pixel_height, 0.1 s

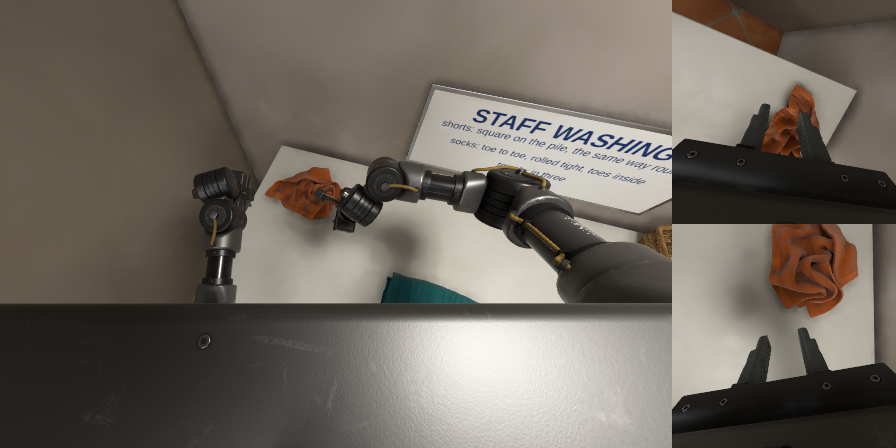R 6 671 376, -23 89 39, 18 -36 92, 36. L -270 669 434, 0 90 44, 15 -43 89, 36. Base. Head 0 63. Camera 818, 0 89 45, 100 0 0

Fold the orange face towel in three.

R338209143498518505500 L247196149 B500500500 E499500
